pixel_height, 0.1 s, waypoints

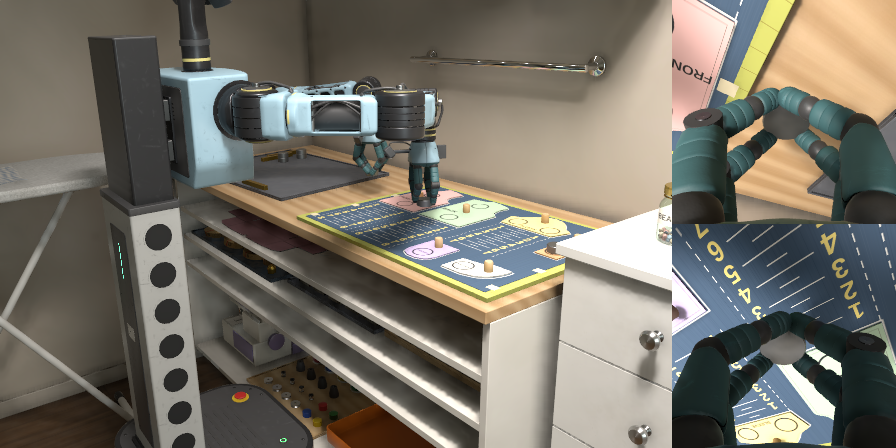R 191 422 1486, 1 100 -10, -7 10 99, 0, tips 21 -2 126, 19 9 129, -19 14 129, -19 -17 131. L 86 421 1798, 4 99 9, -90 0 44, 0, tips 21 3 125, 19 -9 129, -19 -13 130, -19 17 131. Base. Camera 506, -1 31 95, 100 4 0

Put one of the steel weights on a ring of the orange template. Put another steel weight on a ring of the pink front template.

R422197084500501500500t498514491i500468477m500465476r500539474 L371168086499500500501t497487493i500533475m500536474r500461474 B501502442
